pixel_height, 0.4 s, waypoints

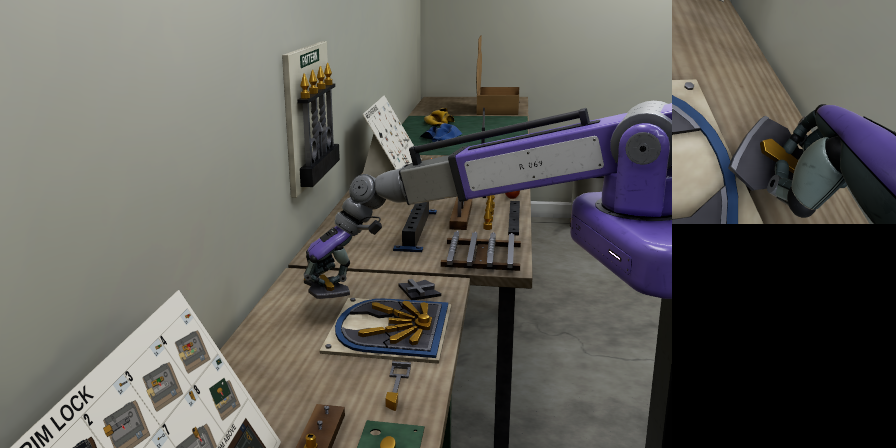R -45 648 1503, 2 100 1, -96 2 -27, 0, tips 18 35 105, 19 60 104, 7 32 70, -8 29 64, -17 31 56. Base. Camera 716, -1 32 95, 100 4 0

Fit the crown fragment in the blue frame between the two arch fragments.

R336288070501561499501t502517488i503486491m500500500r500500499l500500501 B500500500
